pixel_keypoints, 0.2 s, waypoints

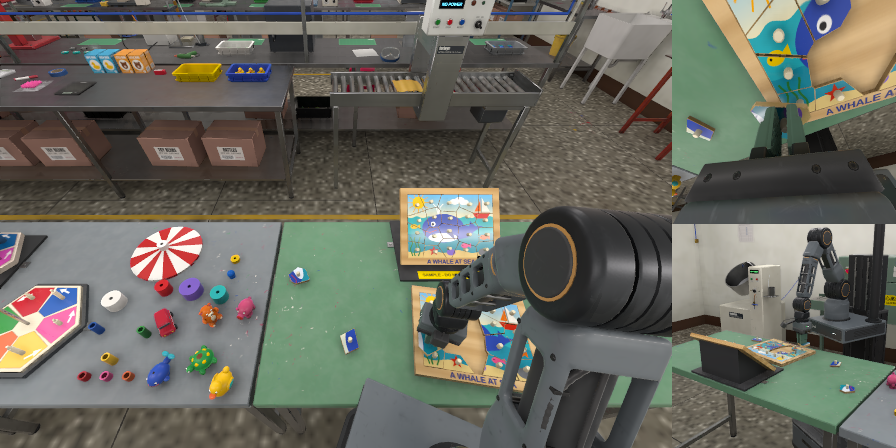R 241 279 684, 0 68 74, 93 27 -25, 11. Base. Camera 775, 0 -68 -74

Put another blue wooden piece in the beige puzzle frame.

R625640490605667492613675490 B500500500
